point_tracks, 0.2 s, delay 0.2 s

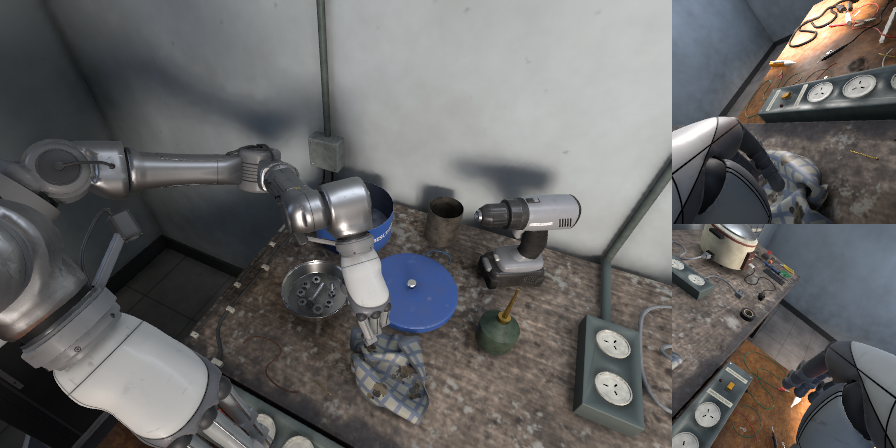R -125 191 367, 3 72 69, 89 30 -35, 104, tips 9 -10 133, 25 112 135, 7 113 135, -11 113 131. L 45 186 684, 4 74 68, -33 -63 70, 22, tips 15 -23 122, 17 -75 124, 7 -47 80, -11 -43 71. Camera 688, -3 -72 -69
0: (165.2, 361.2, 0.284)
1: (161.4, 389.5, 0.389)
2: (258.6, 450.7, 0.345)
3: (0.009, -0.010, 0.133)
4: (0.025, 0.112, 0.135)
5: (0.007, 0.113, 0.135)
6: (-0.011, 0.113, 0.131)
10: (359.7, 283.9, 0.603)
11: (355.3, 315.9, 0.699)
12: (363.9, 334.6, 0.669)
13: (0.015, -0.023, 0.122)
14: (0.017, -0.075, 0.124)
15: (0.007, -0.047, 0.080)
16: (-0.011, -0.043, 0.071)

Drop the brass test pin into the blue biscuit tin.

0: (164.8, 361.0, 0.284)
1: (161.3, 389.3, 0.389)
2: (258.5, 450.5, 0.345)
10: (325.8, 315.9, 0.562)
11: (328.6, 347.8, 0.654)
12: (329.7, 365.7, 0.629)
13: (0.016, -0.028, 0.122)
14: (0.019, -0.068, 0.124)
15: (0.006, -0.047, 0.080)
